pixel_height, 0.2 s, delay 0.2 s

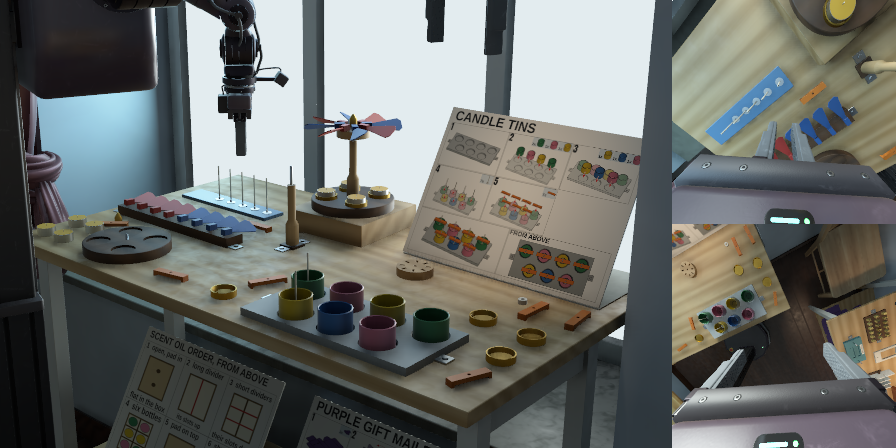R 155 170 1255, 0 100 0, 48 0 -88, 110. L -198 510 2080, 0 100 0, 6 0 -100, 20. Base. Camera 665, 0 31 95, 100 0 0

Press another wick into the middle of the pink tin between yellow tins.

R462037495 L226146137501500500500 B500500500
